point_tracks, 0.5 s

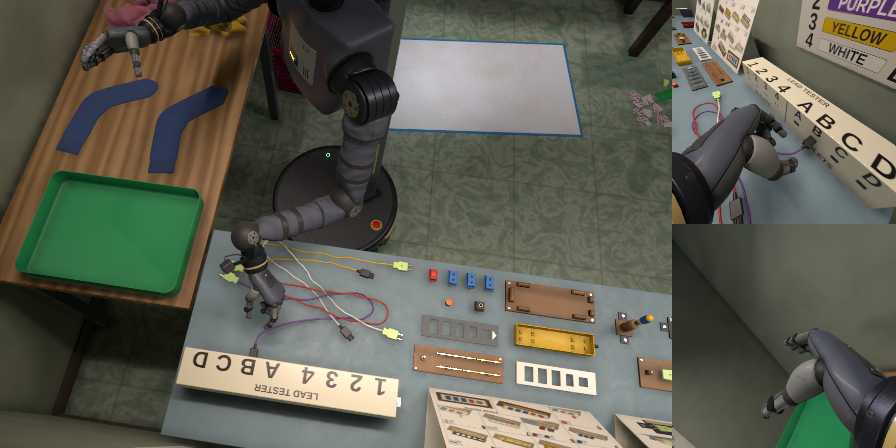R -529 -372 1184, -6 94 -35, -95 -16 -26, 96, tips 15 -12 123, 21 106 124, 4 106 125, -13 107 122, -28 104 102. L -197 242 1271, -34 81 48, -87 -47 18, 22, tips 15 -21 124, 15 -73 125, 6 -43 74, -10 -40 66, -21 -39 60. Base. Camera 1383, 2 -40 -92
0: (121.7, 24.9, 1.226)
1: (137.0, 71.3, 1.199)
2: (84.5, 59.5, 1.169)
3: (0.015, -0.012, 0.123)
4: (0.021, 0.106, 0.124)
5: (0.004, 0.106, 0.125)
6: (-0.013, 0.107, 0.122)
7: (-0.028, 0.104, 0.102)
10: (270.4, 283.0, 1.213)
11: (250.5, 314.4, 1.275)
12: (264.3, 322.7, 1.267)
13: (0.015, -0.021, 0.124)
14: (0.015, -0.073, 0.125)
15: (0.006, -0.043, 0.074)
16: (-0.010, -0.040, 0.066)
17: (-0.021, -0.039, 0.060)
base: (0.000, 0.000, 0.000)

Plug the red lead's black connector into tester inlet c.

0: (121.7, 24.7, 1.226)
1: (137.0, 71.2, 1.199)
2: (84.5, 59.4, 1.169)
10: (284.5, 278.9, 1.220)
11: (258.3, 301.3, 1.291)
12: (268.0, 313.9, 1.279)
13: (0.015, -0.022, 0.124)
17: (-0.022, -0.039, 0.060)
